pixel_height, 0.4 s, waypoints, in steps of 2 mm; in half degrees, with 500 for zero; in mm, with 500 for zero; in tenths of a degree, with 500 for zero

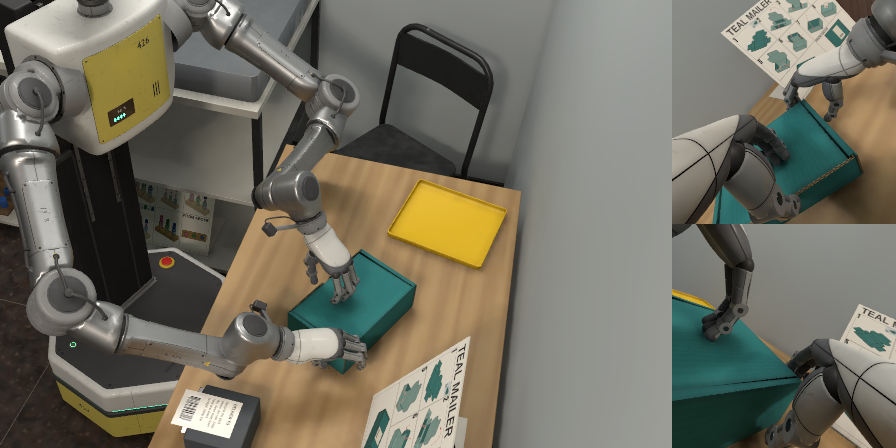R 75 1333 912, 41 89 17, 91 -42 0, 62, tips 12 12 134, 25 89 135, 7 90 136, -12 91 131. L 41 1285 1055, -4 100 3, -77 -5 64, 48, tips 13 -20 134, 24 -83 135, 6 -84 135, -11 -85 131. Base. Camera 2137, 4 72 70, 100 -5 0

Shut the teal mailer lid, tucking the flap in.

R339357407500500500501t500500500i500501500m500500500r500500500 L324285429501501501507t500504500i501496501m500498501r500499500 B500500500
